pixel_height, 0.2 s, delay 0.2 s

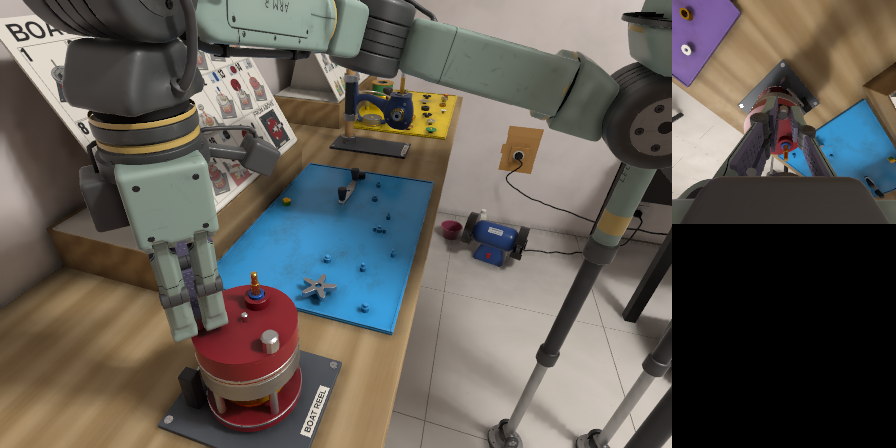R -120 249 249, 0 100 0, -48 0 88, 15. Camera 387, 1 55 84, 100 -1 0

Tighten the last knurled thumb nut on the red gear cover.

R193305138500500500485
